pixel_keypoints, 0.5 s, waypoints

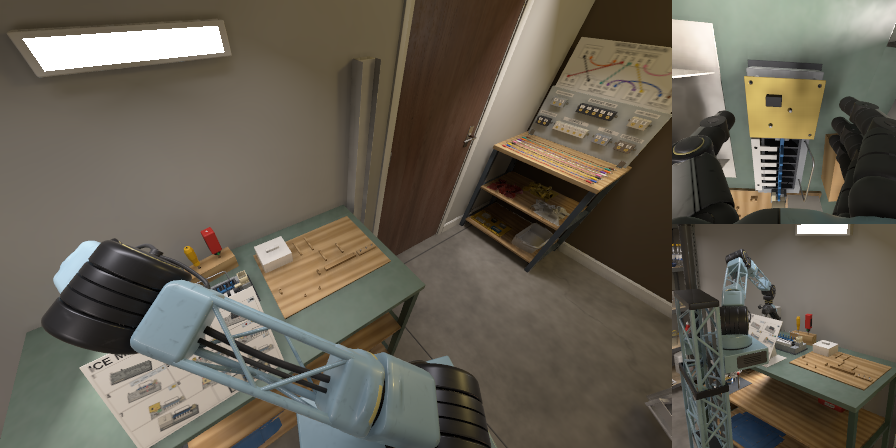R -595 290 860, -1 72 69, -56 -58 60, 135, tips 0 -80 176, 30 81 177, 0 78 178, -30 81 177. Base. Camera 928, 0 -73 -69

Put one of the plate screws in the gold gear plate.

R304599500326659494320599506t500487500i500543480m500512500r500543481 B500500500
